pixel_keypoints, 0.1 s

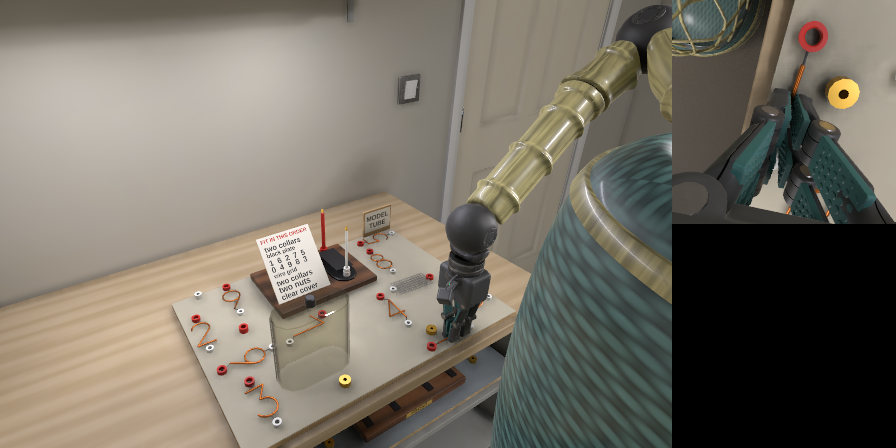R 241 209 887, 2 87 49, -53 -40 75, 3. Base. Camera 648, -2 -87 -49

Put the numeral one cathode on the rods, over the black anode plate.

R626572493621648496616641491 B500500500
